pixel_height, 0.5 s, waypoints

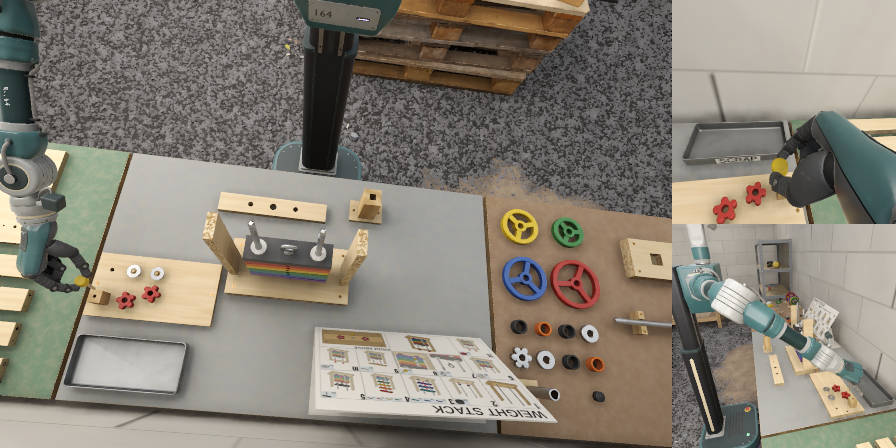R -436 769 144, 42 86 -30, -49 -6 -87, 7, tips 15 32 124, 16 62 125, 6 45 63, -10 42 56, -22 41 51. Base. Camera 933, 10 93 34, 99 -10 0

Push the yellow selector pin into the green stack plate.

R120261152495467530493t502518494i503481492m500500500r500501500l500500500 B500500500
